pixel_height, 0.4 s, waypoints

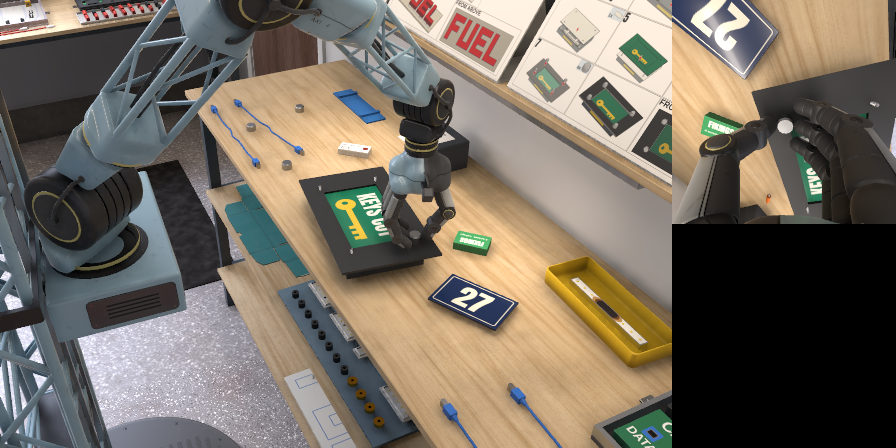R 142 788 1102, 0 100 0, -100 0 0, 23, tips 0 -22 176, 30 21 178, 0 24 178, -30 20 177. Camera 869, -1 57 82, 100 2 0

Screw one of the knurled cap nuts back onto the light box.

R415229081500536500482t500511495i500496498m500491498r500496499
